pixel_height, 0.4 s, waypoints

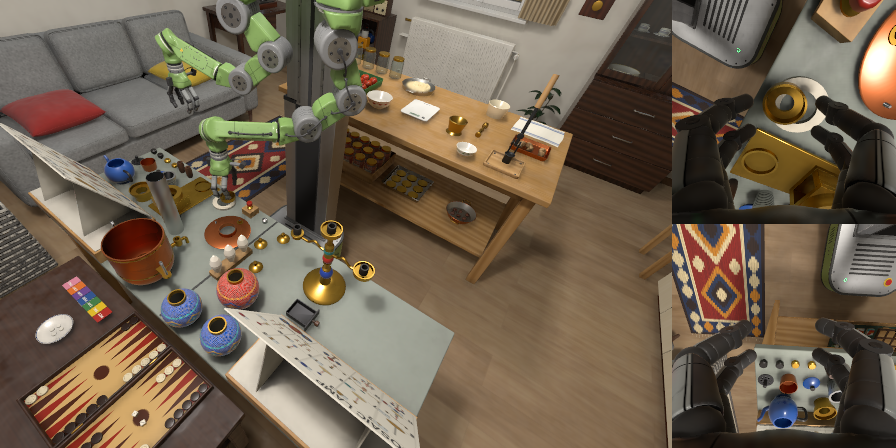R -592 702 1317, 0 100 0, 87 0 -50, 65, tips 18 -40 146, 18 40 146, -18 40 146, -18 -40 146. L -346 825 935, 0 100 0, -9 0 -100, 63, tips 19 40 146, 18 -39 146, -18 -40 146, -18 40 146. Base. Camera 883, 7 72 69, 100 -10 0

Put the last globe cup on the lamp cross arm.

R185105181500500500501t500500500i500500500m500500500r500500500 L227194026500500500492t500494500i500505500m500506500r500495500 B500500500
